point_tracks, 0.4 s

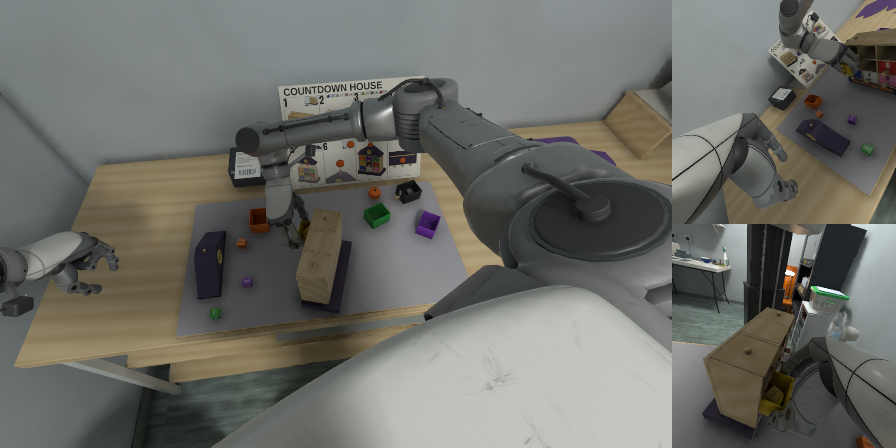R -81 19 772, 37 59 72, -20 81 -55, 45, tips 13 19 134, 26 80 136, 7 80 135, -11 46 60. L -443 100 593, 0 57 82, -25 79 -55, 17, tips 15 -27 134, 16 -74 135, 7 -47 80, -11 -44 71. Base. Head -33 55. Camera 758, 0 -57 -82
0: (278.5, 199.7, 0.685)
1: (305.8, 220.2, 0.790)
2: (299.0, 241.7, 0.754)
3: (0.013, 0.019, 0.134)
4: (0.026, 0.080, 0.136)
5: (0.007, 0.080, 0.135)
6: (-0.011, 0.046, 0.060)
10: (56.4, 242.9, 0.495)
11: (96.2, 284.3, 0.583)
12: (109.1, 267.1, 0.603)
13: (0.015, -0.027, 0.134)
14: (0.016, -0.074, 0.135)
15: (0.007, -0.047, 0.080)
16: (-0.011, -0.044, 0.071)
base: (0.000, 0.000, 0.000)
head: (-0.582, 0.962)

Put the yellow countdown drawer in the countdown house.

0: (279.0, 200.0, 0.686)
1: (306.4, 220.1, 0.791)
2: (299.3, 242.5, 0.754)
3: (0.013, 0.017, 0.134)
4: (0.026, 0.082, 0.136)
5: (0.007, 0.082, 0.135)
6: (-0.011, 0.045, 0.061)
10: (56.3, 242.9, 0.495)
11: (96.2, 284.2, 0.583)
12: (108.9, 267.3, 0.603)
15: (0.007, -0.046, 0.079)
